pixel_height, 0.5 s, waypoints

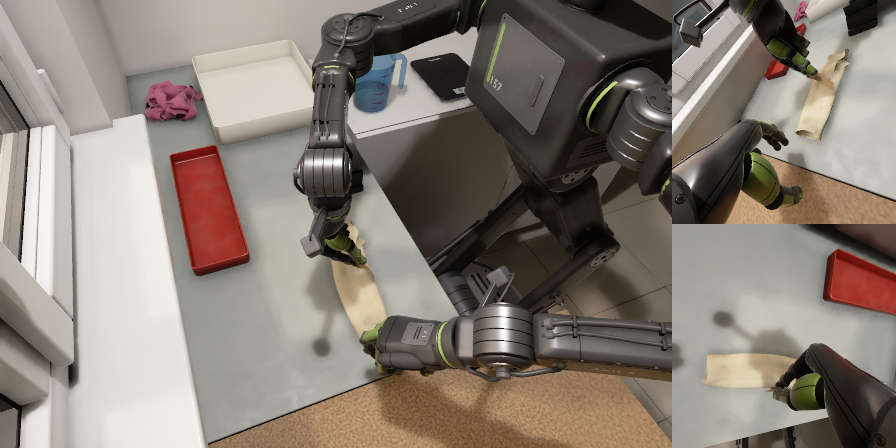R 39 662 472, 66 75 -3, -72 64 26, 0, tips 15 39 126, 18 51 125, 6 44 66, -10 42 58, -22 41 54. L 106 678 297, 0 100 0, 90 1 -43, 62, tips 15 -8 124, 24 -85 126, 6 -85 125, -10 -40 66, -21 -39 59. Base. Camera 743, 1 77 64, 100 -1 0

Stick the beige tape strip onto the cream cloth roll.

R353260077504504500500t501511497i501491497m500500500r500500500l500500500 L400358064500500500501t500500500i500500500m500500500r500500500l500500500 B500500500
